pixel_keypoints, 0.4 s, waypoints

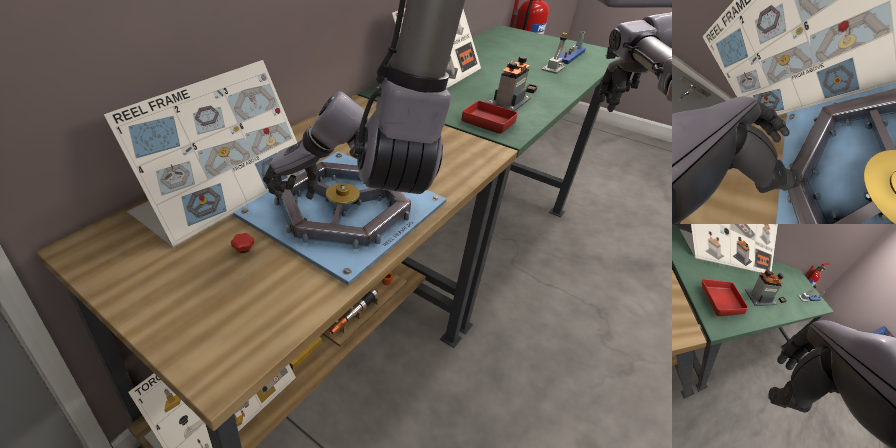R 672 -302 1201, 0 79 62, 18 -61 78, 36, tips 15 21 124, 23 73 125, 5 73 126, -11 40 66, -27 38 59. L -89 -70 1052, 0 78 63, 97 15 -19, 51, tips 15 -14 124, 24 -80 125, 5 -80 125, -11 -40 66, -27 -38 59. Base. Camera 1546, 1 -79 -62

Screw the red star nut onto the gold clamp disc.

R787243500773324498767308502t500500500i499500500m500500500r500500500l500500500 L406409457431482470393487447t500500500i500500500m500500500r500500500l500500500 B500500500
